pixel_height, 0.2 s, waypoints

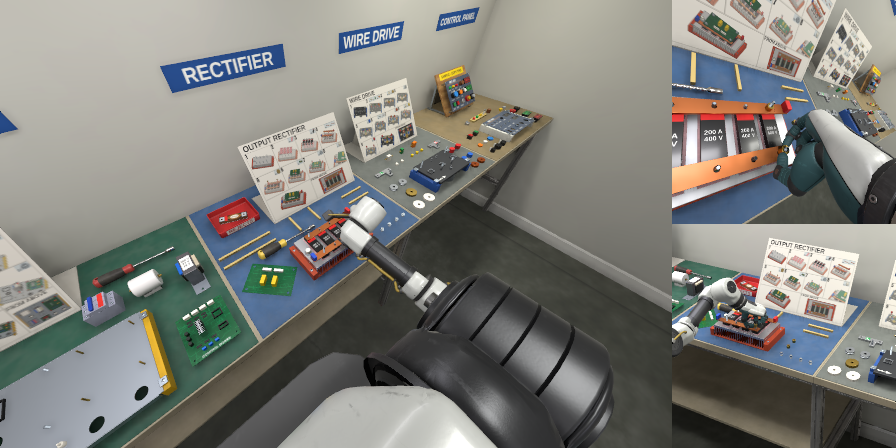R 66 625 535, 1 100 3, 0 -3 100, 3, tips 18 34 106, 18 58 108, 7 45 62, -10 43 56, -22 42 51. Base. Head -40 48. Camera 699, 0 74 67, 100 0 0

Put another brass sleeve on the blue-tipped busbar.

R355230066500500500497t500504498i501494497m500500500r500499500l501500500 B500500500
